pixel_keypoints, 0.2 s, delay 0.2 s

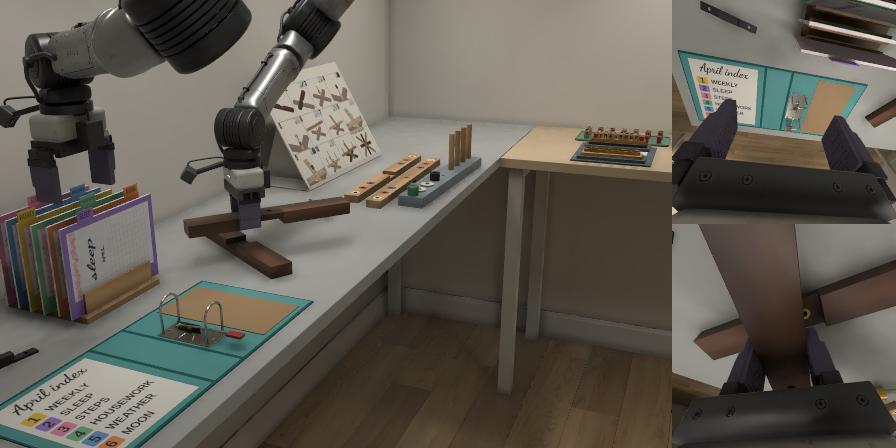R -170 -11 1439, 2 95 32, -39 -28 88, 44. L -365 -56 1071, 2 95 32, 44 -29 85, 94. Base. Camera 518, -2 -95 -32

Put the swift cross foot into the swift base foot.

R390421477401521482388509474 L231313500270425500211455500 B500500500
